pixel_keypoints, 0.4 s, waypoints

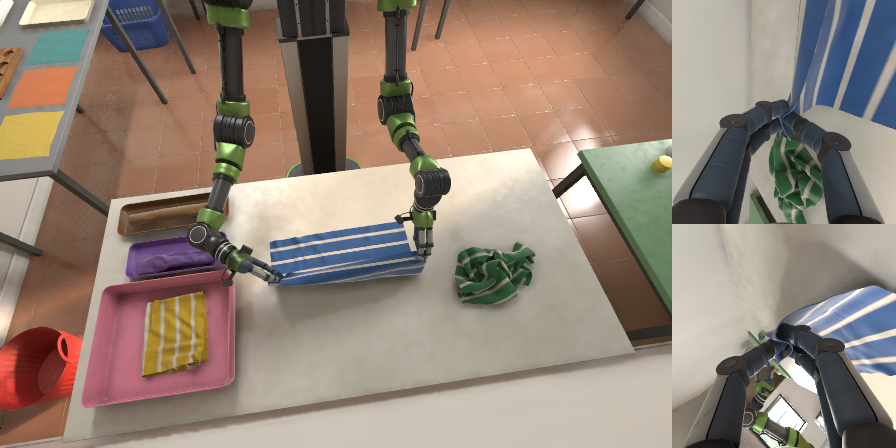R -183 162 951, 77 48 41, -37 -18 91, 0, tips 0 -5 145, 12 2 148, -12 2 147. L 262 90 978, 5 97 24, -12 -23 97, 0, tips 0 6 146, 12 -3 147, -12 -5 148. Base. Camera 1057, -1 -44 -90

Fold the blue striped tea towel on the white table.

R402535505437562513435559512t500517491i500485492m500486493 L580468513578523514581526514t500480489i500513493m500517492 B500499500
